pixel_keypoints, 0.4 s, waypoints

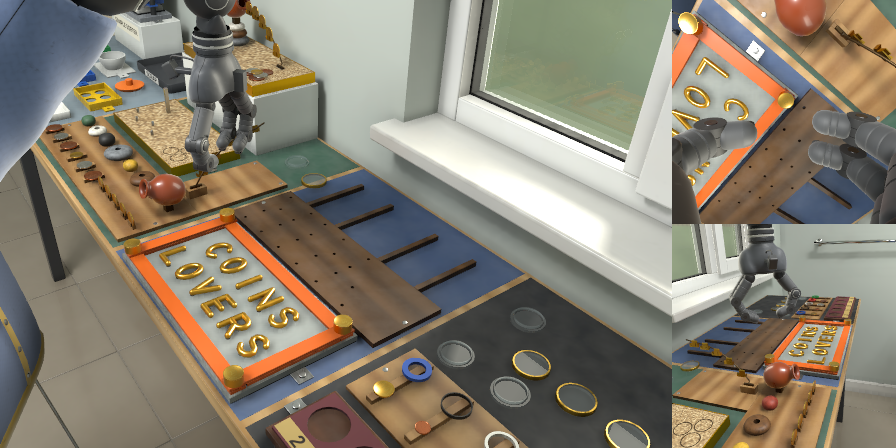R -188 -109 1058, -3 84 54, 32 -50 80, 46, tips 0 -35 159, 15 33 160, -15 33 160. Base. Camera 623, 2 -84 -55

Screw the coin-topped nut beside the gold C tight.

done
